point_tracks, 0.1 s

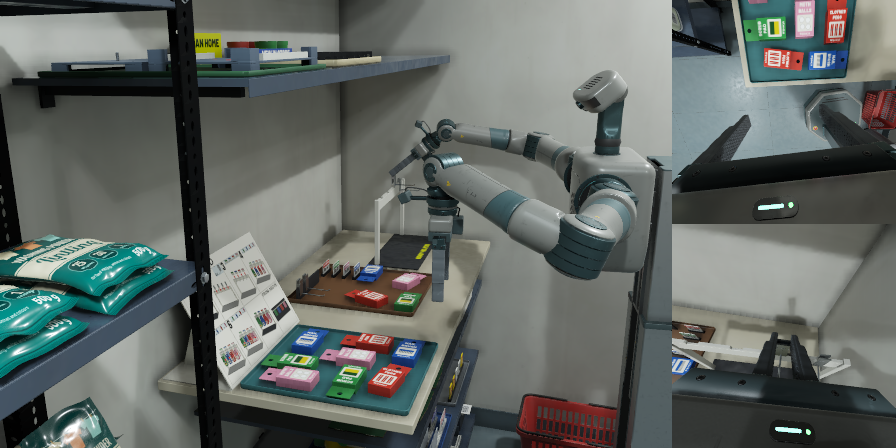R 225 -203 2563, -72 57 40, 32 -25 91, 24. L 233 135 1468, 2 96 26, 24 -26 94, 128. Base. Camera 788, -2 -96 -26
0: (416.7, 152.0, 2.515)
1: (391.7, 171.8, 2.543)
2: (394.3, 169.8, 2.583)
10: (440.9, 231.9, 1.437)
11: (442.4, 272.8, 1.538)
12: (436.5, 295.8, 1.399)
base: (0.000, 0.000, 0.000)

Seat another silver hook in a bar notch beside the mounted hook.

0: (416.8, 153.5, 2.515)
1: (391.9, 173.2, 2.546)
2: (394.3, 171.3, 2.582)
10: (440.9, 232.0, 1.437)
11: (442.4, 272.8, 1.538)
12: (436.5, 295.9, 1.399)
